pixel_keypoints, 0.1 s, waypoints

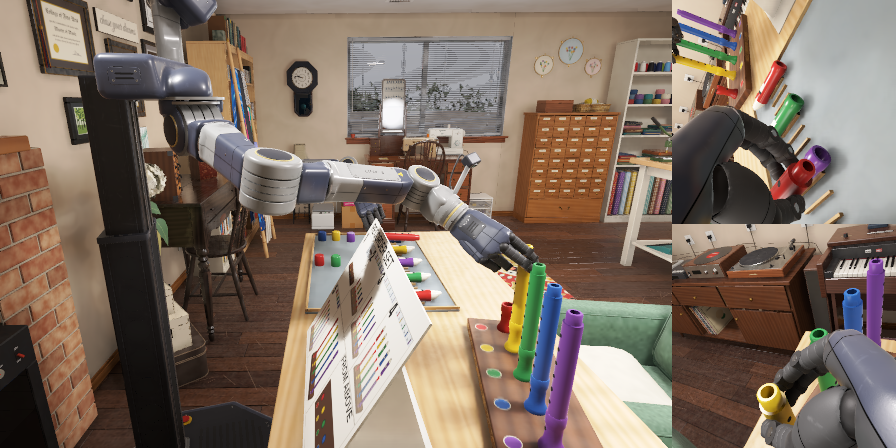R 345 66 744, 77 56 29, 15 28 -95, 17, tips 16 29 124, 23 60 125, 6 61 125, -10 43 56, -22 42 51. L 123 32 1281, 44 87 21, -2 -23 97, 17, tips 14 -30 124, 24 -62 126, 7 -63 125, -10 -41 57, -21 -41 52. Base. Camera 496, -1 -96 -29

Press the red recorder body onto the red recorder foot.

R642497500682549490689555510t503530488i498485494m499485493r500500500l501499501 L522462500537511494539514505t504477492i498513496m499510496r499498499l500500500 B500500499
